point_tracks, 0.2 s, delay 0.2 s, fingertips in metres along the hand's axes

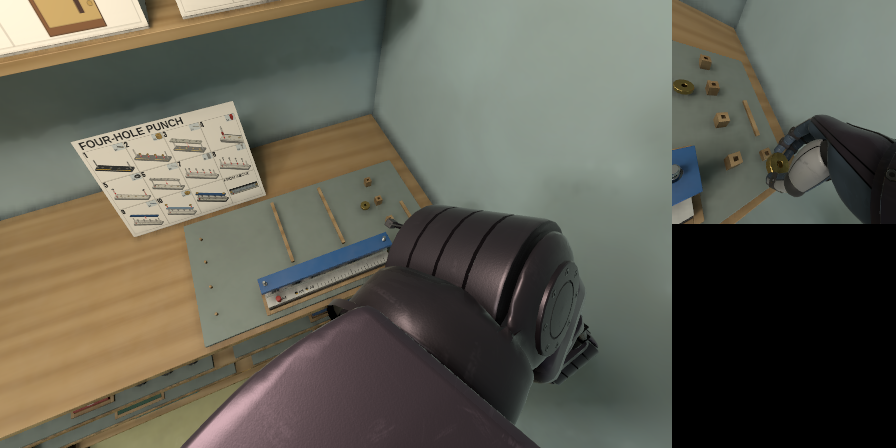R 227 30 802, 1 49 87, 57 -72 40, 23, tips 13 19 104, 20 55 105, 5 55 105, -8 36 47, -18 35 43. Base. Head -48 60. Camera 827, 0 -50 -87
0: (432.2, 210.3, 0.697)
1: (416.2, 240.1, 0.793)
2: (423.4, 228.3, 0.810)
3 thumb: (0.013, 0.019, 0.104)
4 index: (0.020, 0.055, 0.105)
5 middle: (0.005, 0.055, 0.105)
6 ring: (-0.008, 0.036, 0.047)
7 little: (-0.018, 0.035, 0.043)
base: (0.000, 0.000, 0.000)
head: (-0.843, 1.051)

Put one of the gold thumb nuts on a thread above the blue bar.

0: (420.6, 206.0, 0.679)
1: (408.4, 235.9, 0.776)
2: (410.4, 226.7, 0.789)
3 thumb: (0.013, 0.032, 0.101)
4 index: (0.019, 0.048, 0.103)
5 middle: (0.005, 0.049, 0.103)
6 ring: (-0.008, 0.035, 0.047)
head: (-0.841, 1.050)
